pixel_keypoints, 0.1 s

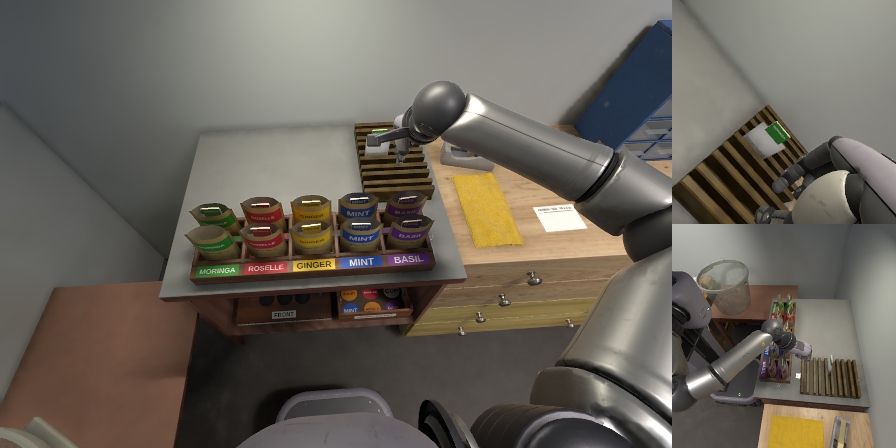R 125 -138 614, 1 55 83, -3 -83 55, 8, tips 13 25 104, 13 54 105, 5 36 63, -8 34 55. Base. Head -4 57. Camera 594, 0 -54 -84

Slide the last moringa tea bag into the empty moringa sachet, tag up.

R559282577551365569550355562t500500500i500500500m500500500 B500500500
